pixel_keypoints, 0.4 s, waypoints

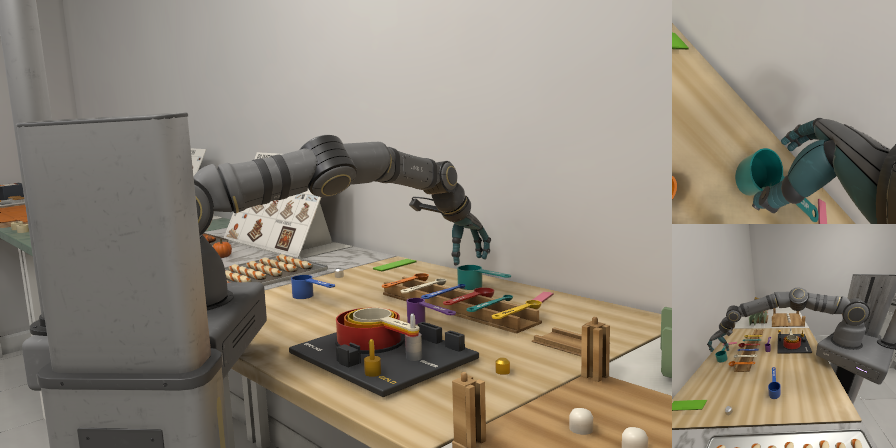R 294 73 1524, 5 98 17, 78 -15 61, 68, tips 13 -1 104, 18 80 105, 3 80 105. Base. Camera 444, -6 -98 -19

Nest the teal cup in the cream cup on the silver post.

R631485503620570505644558503t500500500i500500500m500500500 B500500500
